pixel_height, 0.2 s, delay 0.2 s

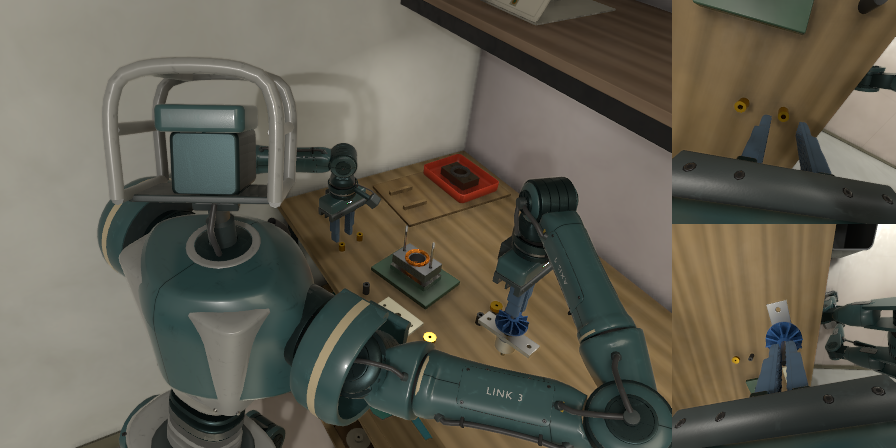R 292 660 625, 0 100 0, -75 0 -66, 7. L 20 875 1071, 0 100 0, -74 0 -67, 33. Base. Camera 930, 0 62 78, 100 -1 0

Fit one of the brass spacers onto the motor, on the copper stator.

R516304271500500500493 L341241025500500500500 B500500500
